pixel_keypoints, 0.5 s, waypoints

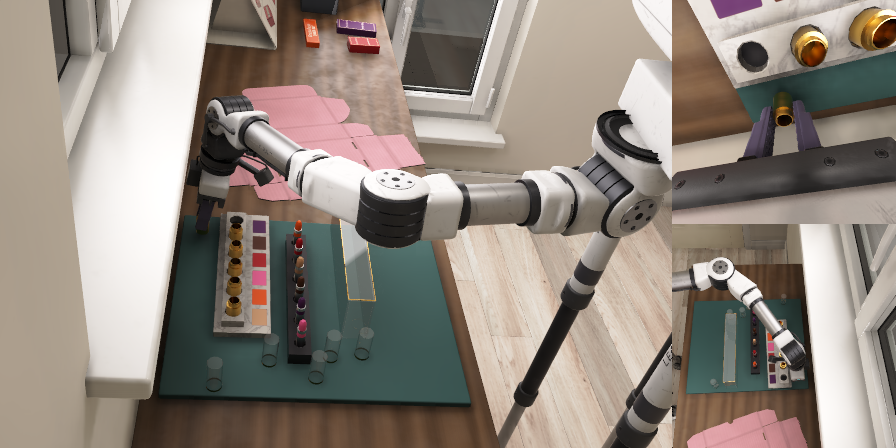R -243 -11 1345, -31 74 59, 8 64 -77, 23. Base. Camera 1723, 13 -76 -63

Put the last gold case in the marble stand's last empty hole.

R408383493392458487392468499
